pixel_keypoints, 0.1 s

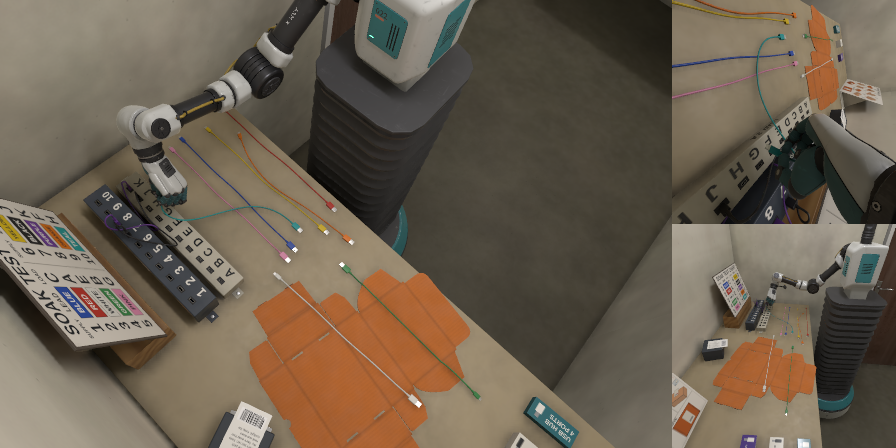R -433 -56 1204, -44 63 64, 85 52 7, 0, tips 18 40 106, 19 55 108, 7 44 66, -10 42 58, -21 41 53. Base. Camera 2041, 11 -40 -91

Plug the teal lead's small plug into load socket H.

R340411518319461502326467502t500502499i500497499m500500500r500500500l500500500 B500500500
